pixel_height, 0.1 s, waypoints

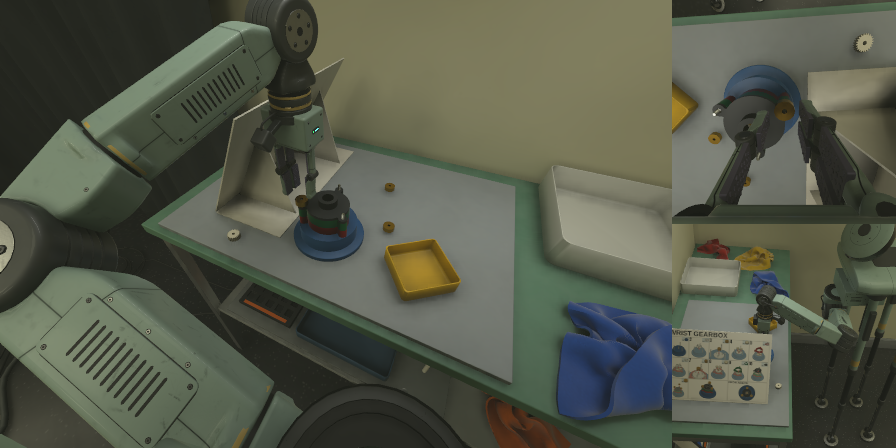R -68 306 411, 0 100 1, -87 0 50, 33. Base. Head 18 45. Camera 458, 0 71 71, 100 0 0

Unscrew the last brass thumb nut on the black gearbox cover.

R299185152499502500500 B500500500 E496499
